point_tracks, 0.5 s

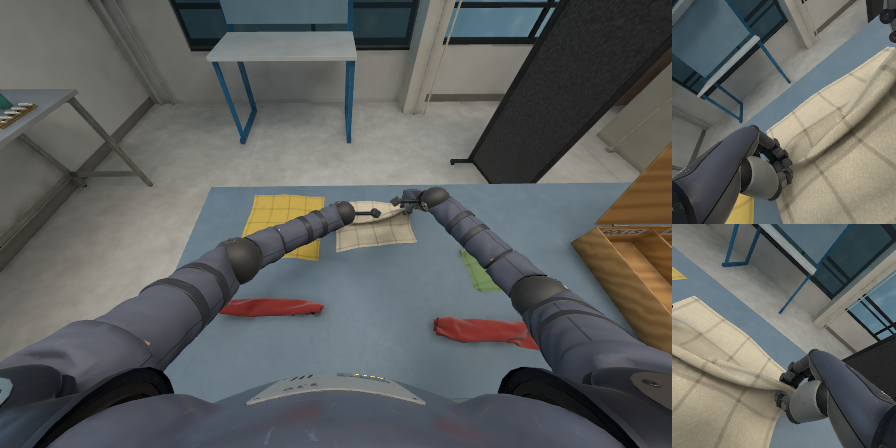R 256 -46 836, 0 55 83, -3 -83 55, 0, tips 16 44 122, 21 58 125, 4 58 125, -13 53 122, -27 56 109. L 32 -7 865, 0 56 83, 2 83 -56, 0, tips 16 -43 122, 20 -57 124, 4 -58 125, -13 -54 122, -28 -57 109. Base. Head 0 54. Camera 715, 0 -58 -81
0: (412.8, 189.0, 0.736)
1: (404.1, 212.9, 0.831)
2: (403.0, 208.6, 0.842)
3: (0.016, 0.044, 0.122)
4: (0.021, 0.058, 0.125)
5: (0.004, 0.058, 0.125)
6: (-0.013, 0.053, 0.122)
7: (-0.027, 0.056, 0.109)
10: (344.5, 201.3, 0.765)
11: (343.5, 223.4, 0.859)
12: (343.3, 219.2, 0.870)
13: (0.016, -0.043, 0.122)
14: (0.020, -0.057, 0.124)
15: (0.004, -0.058, 0.125)
16: (-0.013, -0.054, 0.122)
17: (-0.028, -0.057, 0.109)
base: (0.000, 0.000, 0.000)
head: (0.000, 0.948)

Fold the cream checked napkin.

0: (412.8, 189.0, 0.736)
1: (404.0, 212.9, 0.831)
2: (403.0, 208.6, 0.842)
3: (0.017, 0.052, 0.119)
4: (0.021, 0.052, 0.123)
5: (0.004, 0.055, 0.124)
10: (344.7, 194.9, 0.740)
11: (343.7, 218.5, 0.834)
12: (343.5, 214.1, 0.845)
13: (0.017, -0.051, 0.119)
14: (0.020, -0.051, 0.122)
15: (0.004, -0.054, 0.124)
16: (-0.013, -0.053, 0.122)
17: (-0.028, -0.055, 0.109)
head: (-0.002, 0.948)
